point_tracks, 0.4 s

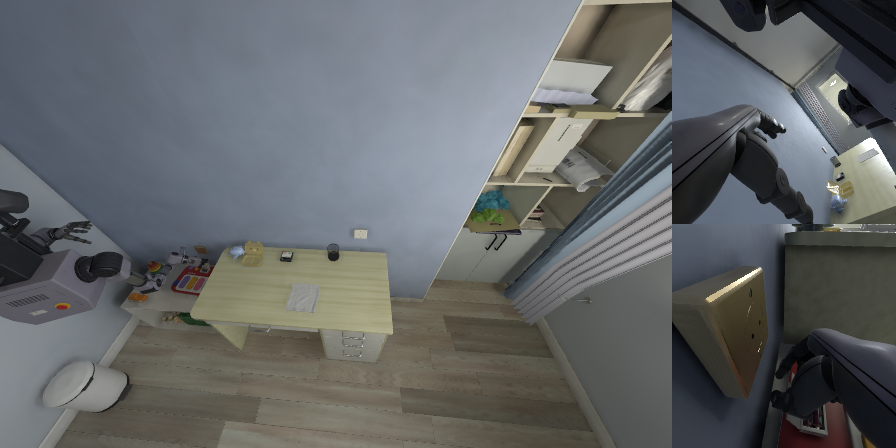R -1062 294 1814, 13 21 97, 96 21 -18, 7, tips 16 30 123, 22 61 124, 5 43 74, -11 40 66, -27 38 59. L -1367 67 1233, 85 30 43, -52 63 58, 96, tips 15 12 123, 26 -104 125, 5 -107 125, -16 -107 122, -39 -101 104. Base. Camera 2035, -3 -70 -71
0: (192.7, 258.5, 1.698)
1: (202.4, 258.9, 1.817)
2: (205.3, 259.7, 1.812)
3: (0.016, 0.030, 0.123)
4: (0.022, 0.061, 0.124)
5: (0.005, 0.043, 0.074)
6: (-0.011, 0.040, 0.066)
7: (-0.027, 0.038, 0.059)
10: (56.3, 228.9, 1.181)
11: (87.8, 241.4, 1.266)
12: (85.2, 228.8, 1.199)
13: (0.015, 0.012, 0.123)
14: (0.026, -0.104, 0.125)
15: (0.005, -0.107, 0.125)
16: (-0.016, -0.107, 0.122)
17: (-0.039, -0.101, 0.104)
base: (0.000, 0.000, 0.000)

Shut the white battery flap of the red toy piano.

0: (192.1, 261.3, 1.696)
1: (201.6, 261.7, 1.814)
2: (204.8, 262.6, 1.809)
3: (0.015, 0.029, 0.125)
4: (0.022, 0.064, 0.125)
5: (0.005, 0.044, 0.075)
6: (-0.011, 0.040, 0.065)
7: (-0.027, 0.038, 0.060)
10: (56.3, 229.0, 1.181)
11: (87.8, 241.5, 1.266)
12: (85.1, 228.8, 1.199)
13: (0.015, 0.013, 0.123)
14: (0.026, -0.106, 0.125)
17: (-0.040, -0.102, 0.104)
